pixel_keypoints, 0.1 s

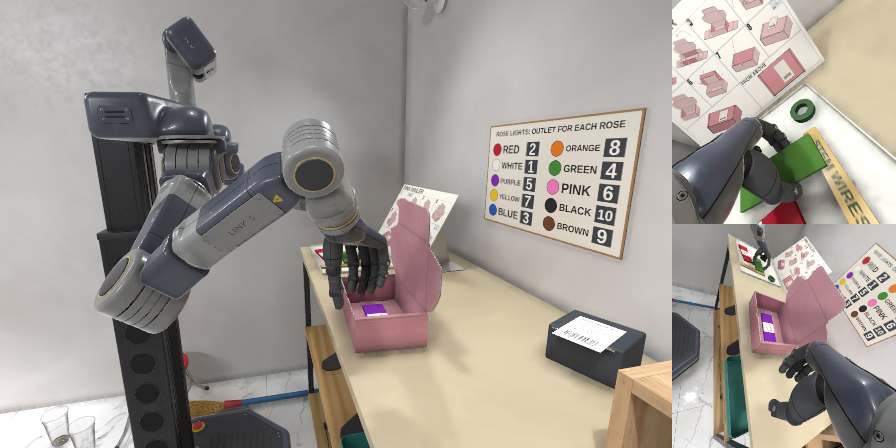R 18 105 524, 2 98 21, 47 -19 86, 42, tips 15 18 124, 21 75 126, 4 75 126, -12 76 121, -27 77 109. L 54 125 1290, 4 99 15, -99 6 -14, 53, tips 15 -8 125, 24 -76 126, 7 -77 126, -10 -40 66, -21 -39 60. Base. Camera 414, -2 -98 -21

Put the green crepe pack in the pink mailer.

R509486500502610504518590496t500500500i500501500r500500500l500500500 L512501500506548501520546499t501488499i499503499m500507498r500500498l501499498 B500500500
